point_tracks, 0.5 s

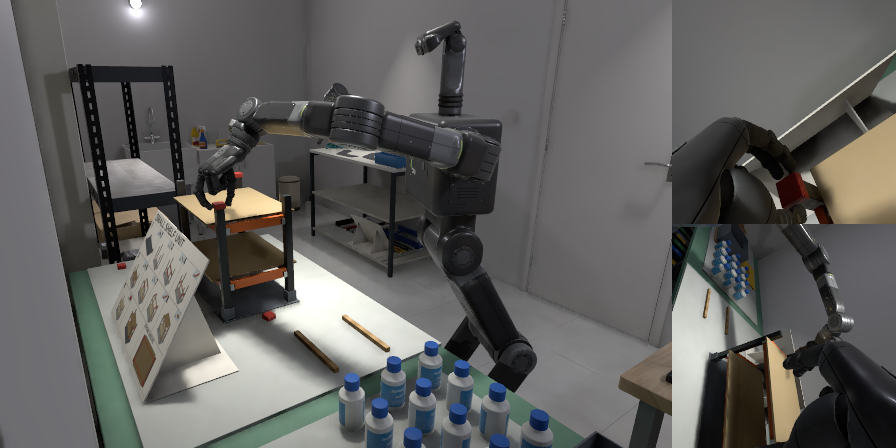R -48 -298 1575, -42 90 -9, 19 -1 -98, 96, tips 15 -12 123, 23 106 124, 7 106 125, -10 40 66, -21 39 59. L -282 -52 1081, 1 96 29, 84 -16 52, 32, tips 15 -23 125, 24 -70 125, 6 -70 125, -10 -40 60, -22 -41 54. Base. Camera 598, 0 -95 -30
0: (335.5, 106.9, 1.586)
1: (318.6, 140.4, 1.632)
2: (323.9, 134.0, 1.518)
3: (0.015, -0.012, 0.123)
4: (0.023, 0.106, 0.124)
5: (0.007, 0.106, 0.125)
6: (-0.010, 0.040, 0.066)
7: (-0.021, 0.039, 0.059)
10: (212.7, 150.7, 1.046)
11: (227.5, 199.7, 1.094)
12: (206.2, 202.7, 1.067)
13: (0.015, -0.023, 0.125)
14: (0.024, -0.070, 0.125)
15: (0.006, -0.070, 0.125)
16: (-0.010, -0.040, 0.060)
17: (-0.022, -0.041, 0.054)
base: (0.000, 0.000, 0.000)

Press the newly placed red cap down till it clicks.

3: (0.016, -0.012, 0.123)
10: (211.2, 144.4, 1.040)
11: (226.2, 193.9, 1.089)
12: (204.6, 196.8, 1.062)
16: (-0.010, -0.040, 0.066)
17: (-0.021, -0.039, 0.059)
